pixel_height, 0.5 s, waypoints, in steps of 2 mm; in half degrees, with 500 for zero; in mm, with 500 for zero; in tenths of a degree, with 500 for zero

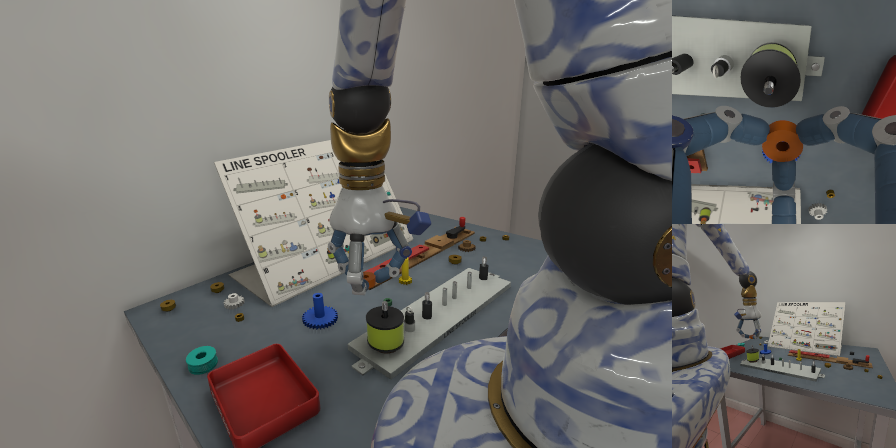R 22 271 476, -2 100 1, -97 -2 -24, 23, tips 0 -20 132, 16 9 132, -16 9 132. Base. Camera 1185, -3 35 94, 100 8 0

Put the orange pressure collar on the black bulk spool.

R384287455499507498485t500504498i494497496m506497496 B500500500
